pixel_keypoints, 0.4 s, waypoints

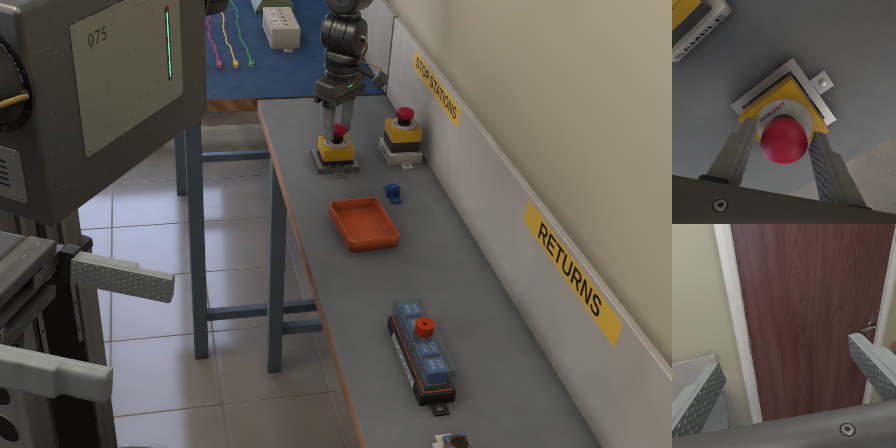R -137 69 536, 98 19 -5, -13 40 -91, 110. L 3 -196 1689, -6 83 56, -61 41 -68, 48. Camera 1724, 6 -83 -56

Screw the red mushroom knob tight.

R129602501 L504278500502369497499347503
